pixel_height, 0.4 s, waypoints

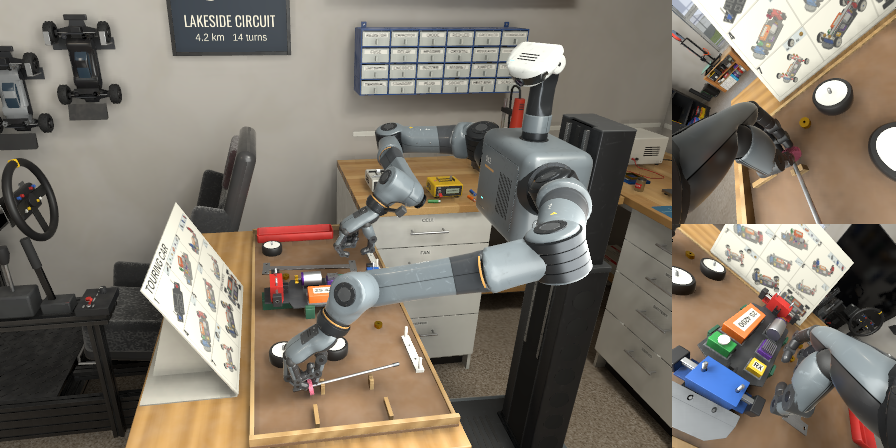R 54 630 1191, 0 100 0, -99 0 -14, 17, tips 17 23 108, 26 70 109, 6 44 75, -13 40 67. L -50 691 779, 10 99 1, 98 -10 15, 4, tips 17 -36 123, 24 -56 125, 6 -56 124, -13 -40 62. Base. Camera 737, 0 41 91, 100 -1 0

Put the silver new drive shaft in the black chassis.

R353254107500500500501t500500500i500500500m500500500r500500500 L307373056500500500496t501491497i499507497m500504498r500500497 B500500500
